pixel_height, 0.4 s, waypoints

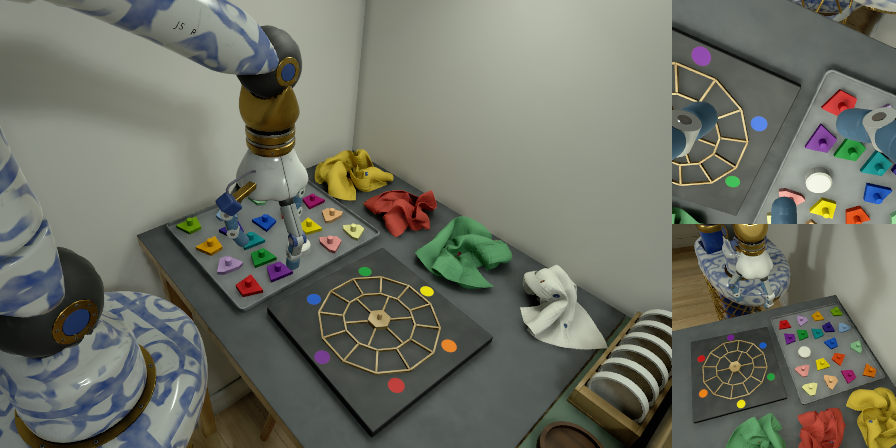R -64 426 495, 0 100 0, -54 0 84, 79, tips 0 -54 147, 38 22 147, -39 22 147. Base. Camera 611, 4 62 78, 100 -6 0

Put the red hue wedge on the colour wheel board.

R260238156500522500466t500517500i483491500m517491500 B500500500
